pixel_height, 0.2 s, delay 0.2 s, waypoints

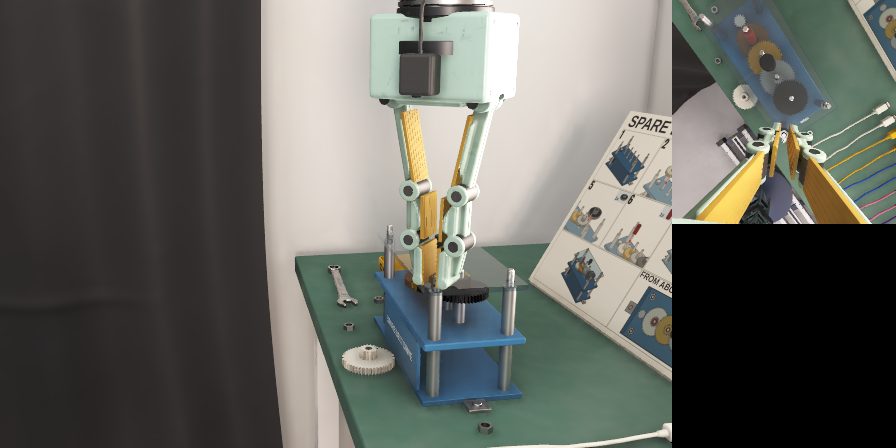R 101 216 680, 0 100 0, 84 0 -53, 12. Base. Camera 370, 0 25 97, 100 0 0

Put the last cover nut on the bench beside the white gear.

R436261153500421500488 B500500500
